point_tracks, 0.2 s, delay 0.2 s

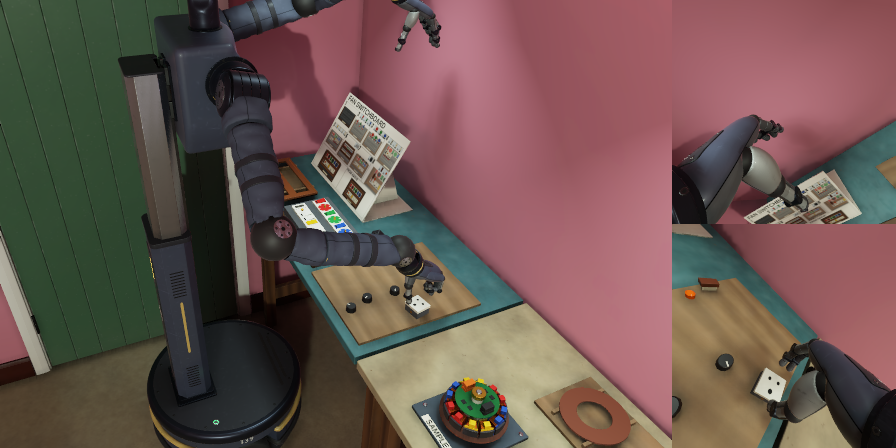R 215 181 1473, -3 82 57, 81 -32 49, 54, tips 15 13 125, 24 81 125, 6 81 125, -10 40 66, -21 39 60. L 221 -485 1552, -3 82 57, -91 21 -35, 96, tips 15 12 123, 21 -106 124, 4 -106 125, -13 -107 122, -28 -104 102. Base. Camera 1853, 3 -82 -57
0: (423.9, 256.6, 1.405)
1: (407.7, 298.7, 1.455)
2: (428.9, 287.9, 1.492)
3: (0.015, 0.013, 0.125)
4: (0.024, 0.081, 0.125)
5: (0.006, 0.081, 0.125)
6: (-0.010, 0.040, 0.066)
7: (-0.021, 0.039, 0.060)
10: (422.0, -2.3, 1.483)
11: (398.0, 46.1, 1.532)
12: (435.0, 41.9, 1.572)
13: (0.015, 0.012, 0.123)
14: (0.021, -0.106, 0.124)
15: (0.004, -0.106, 0.125)
16: (-0.013, -0.107, 0.122)
17: (-0.028, -0.104, 0.102)
base: (0.000, 0.000, 0.000)

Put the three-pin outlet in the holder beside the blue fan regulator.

0: (424.0, 257.3, 1.406)
1: (407.9, 299.4, 1.456)
2: (429.0, 288.6, 1.492)
3: (0.015, 0.012, 0.125)
5: (0.006, 0.082, 0.125)
7: (-0.021, 0.039, 0.059)
10: (422.0, -2.2, 1.484)
11: (398.1, 46.3, 1.532)
12: (435.0, 42.0, 1.573)
base: (0.000, 0.000, 0.001)
